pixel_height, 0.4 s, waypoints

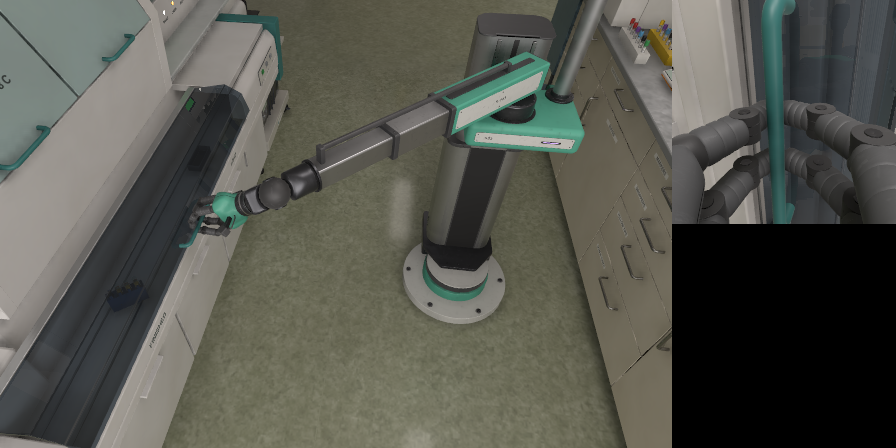R -353 868 803, -86 50 11, -50 -86 6, 0, tips 18 -10 147, 18 3 144, -18 4 145, -18 -8 147. Camera 990, 0 74 67, 100 0 0

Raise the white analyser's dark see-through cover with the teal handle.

R197212155502500516504t500495499i500511503m500510502r500492499
